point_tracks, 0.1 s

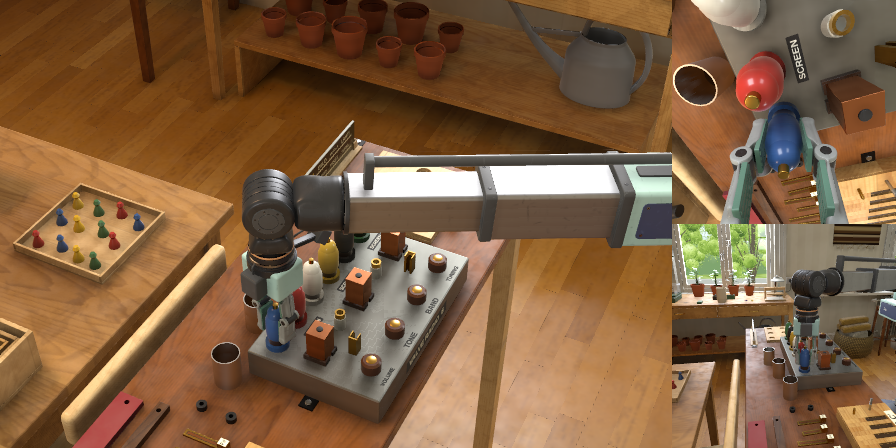R -87 147 1539, 1 76 65, 74 44 -52, 30. Base. Camera 1204, -1 -76 -65
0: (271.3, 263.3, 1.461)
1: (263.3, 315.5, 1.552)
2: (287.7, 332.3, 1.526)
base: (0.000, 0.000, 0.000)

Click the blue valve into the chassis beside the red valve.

0: (271.8, 269.6, 1.469)
1: (270.9, 326.1, 1.552)
2: (280.8, 332.9, 1.542)
